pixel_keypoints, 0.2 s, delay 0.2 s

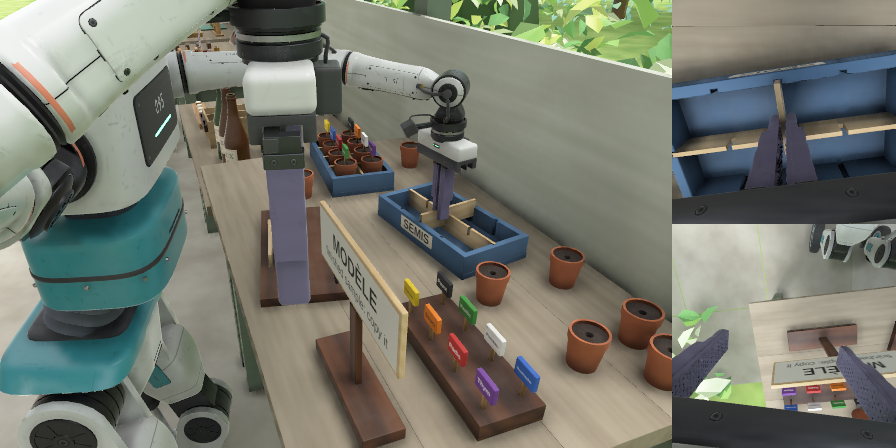R -39 17 463, 2 87 49, -8 -48 87, 128. L 219 -25 1070, 2 87 49, -46 -42 78, 5. Base. Camera 563, -2 -87 -49

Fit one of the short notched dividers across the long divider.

R448335499 L606413508599488505604494510 B500500500
